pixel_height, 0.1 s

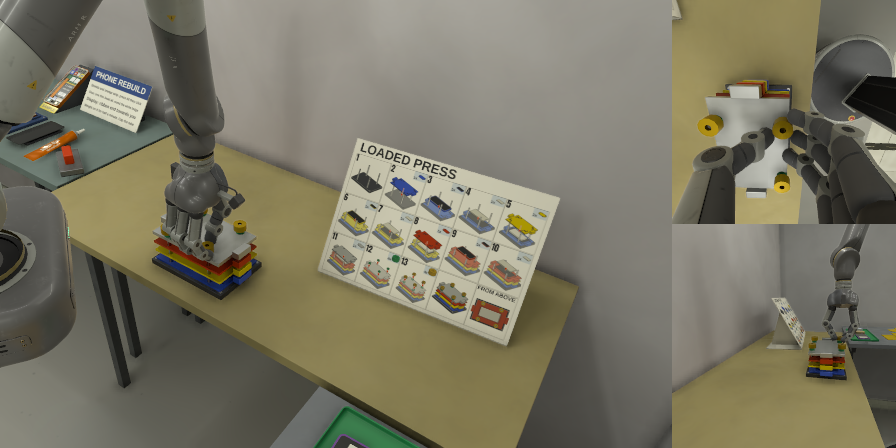R -220 674 855, -4 100 3, -56 0 -83, 20, tips 0 -25 176, 30 13 179, 0 19 178, -30 9 178. Base. Camera 794, 4 58 81, 100 -7 0

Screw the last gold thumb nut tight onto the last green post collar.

R201239119500514500488t500511497i500496498m500494498r500496498 B500500500
